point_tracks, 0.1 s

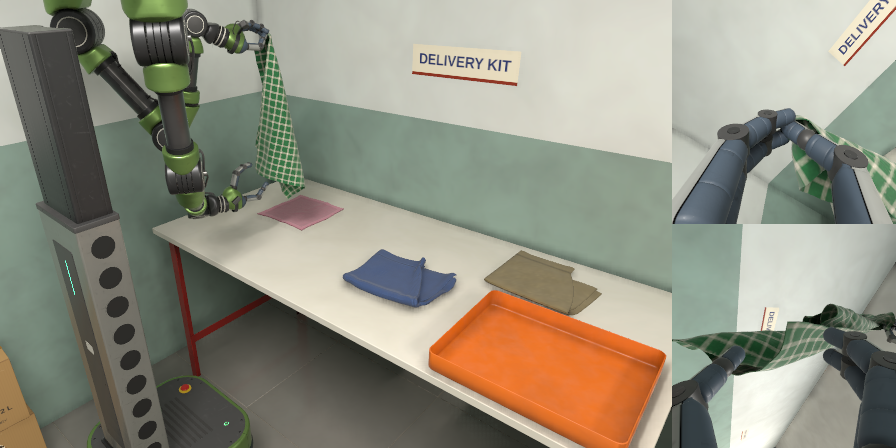R -284 -172 1843, 66 -72 21, -59 -67 -46, 77, tips 0 -48 145, 12 46 147, -12 47 147. L -233 -609 1648, 67 -39 63, 45 89 8, 0, tips 0 7 143, 12 2 145, -12 0 145. Base. Camera 1704, -2 -90 -43
0: (231.7, 198.7, 1.818)
1: (264.2, 184.4, 1.865)
2: (246.3, 164.9, 1.821)
3: (0.000, -0.048, 0.145)
4: (0.012, 0.046, 0.147)
5: (-0.012, 0.047, 0.147)
10: (232.0, 38.4, 1.572)
11: (263.5, 34.9, 1.648)
12: (260.6, 29.2, 1.647)
13: (0.000, 0.007, 0.143)
14: (0.012, 0.002, 0.145)
15: (-0.012, 0.000, 0.145)
base: (0.000, 0.000, 0.000)

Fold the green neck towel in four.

0: (233.2, 194.3, 1.812)
1: (265.8, 180.0, 1.859)
2: (247.7, 160.4, 1.814)
4: (0.012, 0.047, 0.147)
5: (-0.012, 0.046, 0.147)
10: (232.0, 38.4, 1.572)
11: (263.4, 34.9, 1.648)
12: (260.6, 29.1, 1.647)
13: (0.000, -0.015, 0.131)
14: (0.012, 0.020, 0.135)
15: (-0.012, 0.017, 0.135)
